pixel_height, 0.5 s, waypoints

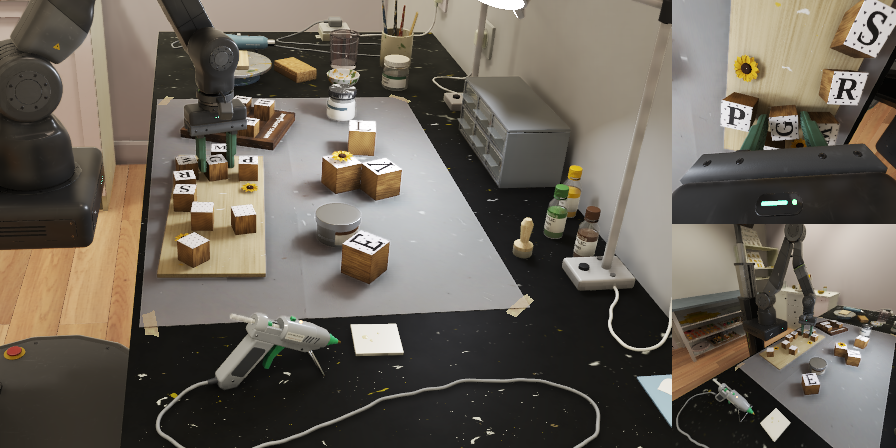R -199 723 1491, 0 100 0, -91 0 -42, 46. Base. Camera 764, 2 49 87, 100 -5 0

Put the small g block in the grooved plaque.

R215162041500500500481 B500500500
